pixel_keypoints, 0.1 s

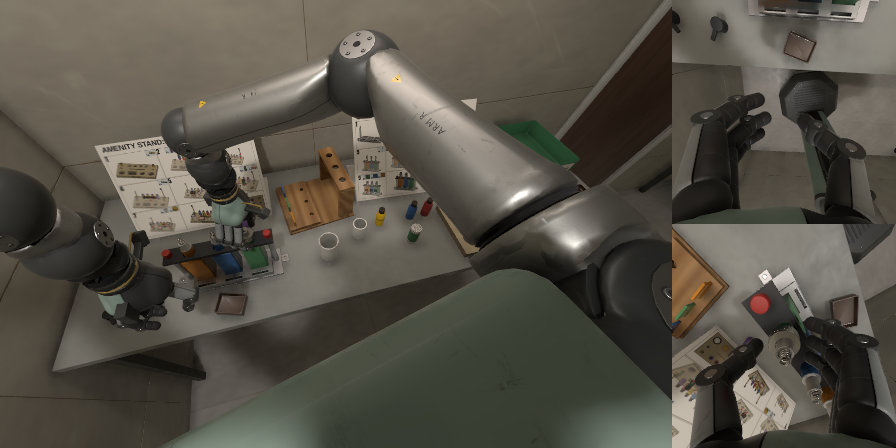R -233 22 679, 0 58 82, -24 79 -56, 49, tips 0 -34 145, 23 32 147, 0 33 147, -23 32 147. L -301 156 489, -1 57 82, 97 -18 13, 30, tips 0 25 145, 23 -30 147, 0 -22 147, -23 -30 146. Base. Head -26 55. Camera 742, 0 -57 -82

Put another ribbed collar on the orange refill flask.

R393467500413498497404526503t500502499i500499500m500497500r500499500 L297587500353619501321628499t500500500i500500500m500499500r500500500 B500500500
